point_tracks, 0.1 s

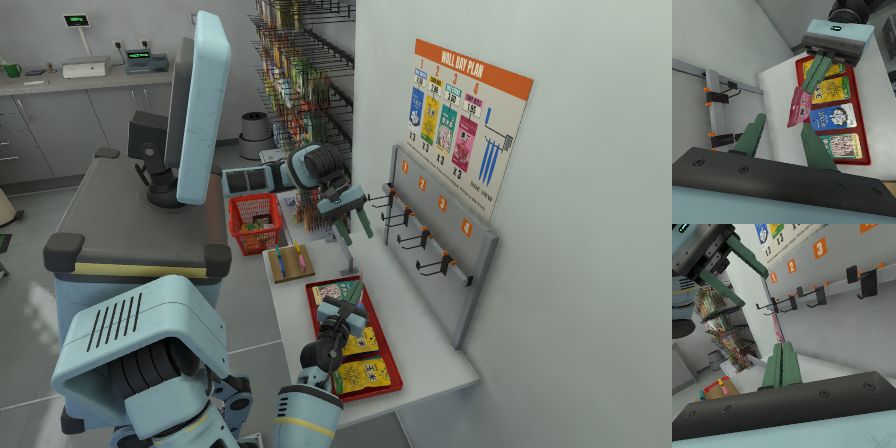R 56 158 901, 42 -60 68, 91 30 -29, 1. L 57 32 903, 43 89 17, -85 33 41, 50. Base. Camera 1674, 0 -80 -59
0: (337.5, 323.2, 0.819)
1: (353.3, 284.1, 0.904)
2: (361.1, 287.1, 0.898)
10: (337.2, 193.0, 0.883)
11: (345.7, 240.1, 0.918)
12: (370.0, 231.2, 0.889)
base: (0.000, 0.000, 0.000)

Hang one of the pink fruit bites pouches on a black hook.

0: (337.4, 323.2, 0.819)
1: (353.5, 284.1, 0.904)
2: (360.9, 287.0, 0.898)
10: (341.6, 193.0, 0.884)
11: (346.3, 240.5, 0.920)
12: (371.5, 233.2, 0.893)
